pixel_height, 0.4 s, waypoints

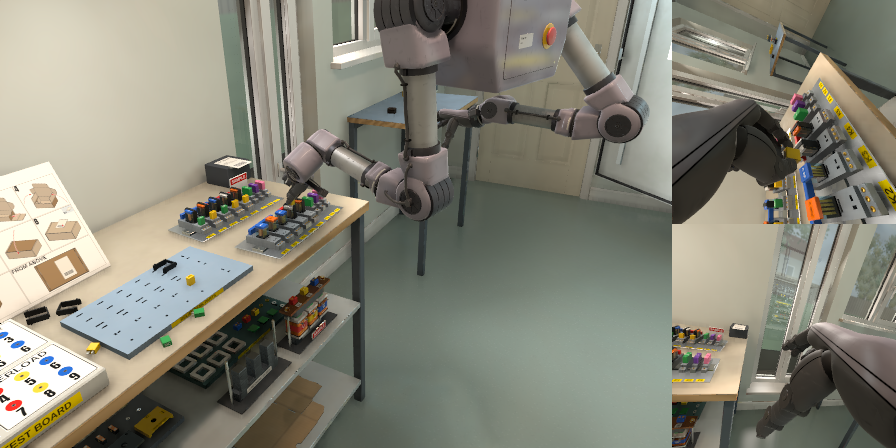R 274 444 1472, -59 81 6, -49 -42 76, 96, tips 15 -12 123, 26 105 124, 5 106 125, -16 106 122, -40 102 103. L -138 539 1282, -48 82 31, -33 16 -93, 4, tips 15 -31 124, 21 -58 126, 5 -43 114, -11 -40 66, -27 -38 59. Base. Camera 655, -1 44 90, 100 3 0

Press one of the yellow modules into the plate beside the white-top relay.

R430139211500500500500i500500500r500500500 L290196117500500500496t503485495i499514495m500500500r500500500l500500500 B512456514
